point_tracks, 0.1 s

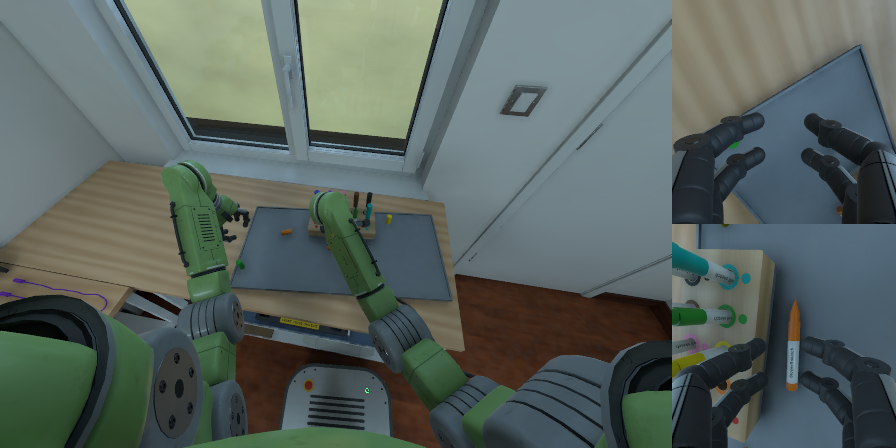R 29 49 775, 18 33 93, 10 93 -35, 31, tips 19 -23 146, 18 24 147, -18 23 147, -18 -23 147. L -323 11 736, 2 42 91, 56 -76 34, 35, tips 19 25 146, 18 -26 146, -18 -26 147, -18 25 147. Base. Camera 737, 0 -60 -80
0: (337.7, 225.9, 0.664)
1: (342.8, 230.3, 0.784)
2: (344.5, 244.8, 0.766)
3: (0.019, -0.023, 0.146)
4: (0.018, 0.024, 0.147)
5: (-0.018, 0.023, 0.147)
6: (-0.018, -0.023, 0.147)
10: (215.7, 208.6, 0.627)
11: (240.0, 220.1, 0.746)
12: (227.8, 233.2, 0.727)
13: (0.019, 0.025, 0.146)
14: (0.018, -0.026, 0.146)
15: (-0.018, -0.026, 0.147)
16: (-0.018, 0.025, 0.147)
base: (0.000, 0.000, 0.000)

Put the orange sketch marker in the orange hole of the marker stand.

0: (344.5, 225.1, 0.673)
1: (344.7, 232.9, 0.792)
2: (344.6, 247.0, 0.770)
3: (0.019, -0.023, 0.147)
6: (-0.018, -0.024, 0.147)
10: (215.6, 208.6, 0.628)
11: (240.0, 220.1, 0.746)
12: (227.8, 233.2, 0.727)
13: (0.019, 0.025, 0.147)
15: (-0.018, -0.027, 0.147)
16: (-0.018, 0.026, 0.147)
